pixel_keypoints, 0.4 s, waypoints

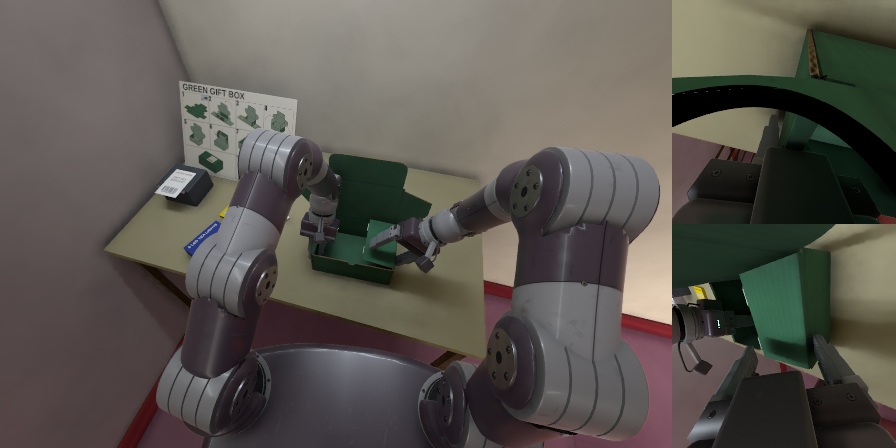R 130 70 701, -59 37 72, 78 50 38, 81. L -57 86 797, -15 80 58, 97 23 -7, 17. Base. Head 6 53. Camera 711, 0 -61 -80

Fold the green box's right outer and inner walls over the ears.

R584518503537534516563555499 L485496515485550507474546506 B500500500
